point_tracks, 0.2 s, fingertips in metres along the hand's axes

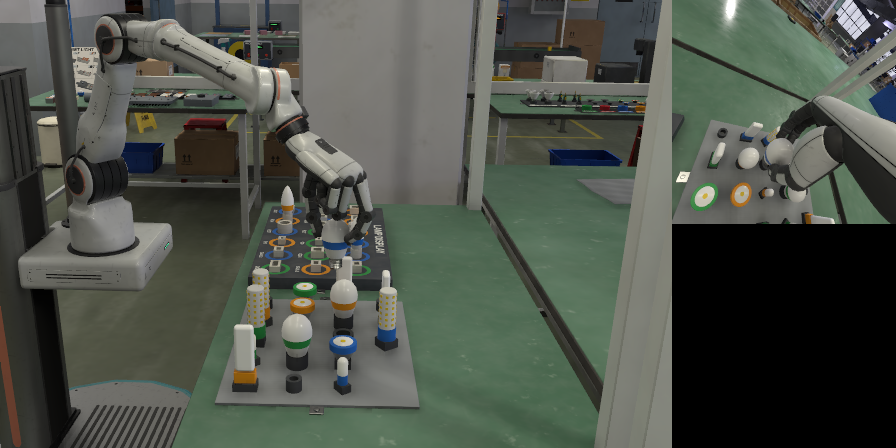R 0 12 1359, -2 95 31, 92 14 -38, 47, tips 22 31 177, 34 99 178, 9 99 177, -14 59 80, -31 59 73. Base. Camera 662, 1 -95 -32
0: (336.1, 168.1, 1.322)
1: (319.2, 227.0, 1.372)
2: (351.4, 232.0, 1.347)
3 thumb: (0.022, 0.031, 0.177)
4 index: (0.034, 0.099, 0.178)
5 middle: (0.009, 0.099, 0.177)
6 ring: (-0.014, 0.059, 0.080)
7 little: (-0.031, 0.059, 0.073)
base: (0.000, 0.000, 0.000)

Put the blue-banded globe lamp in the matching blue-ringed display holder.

0: (332.0, 163.5, 1.352)
1: (317.8, 222.1, 1.396)
2: (343.8, 224.8, 1.384)
3 thumb: (0.023, 0.045, 0.174)
4 index: (0.033, 0.092, 0.176)
5 middle: (0.009, 0.092, 0.175)
6 ring: (-0.014, 0.061, 0.079)
7 little: (-0.030, 0.059, 0.072)
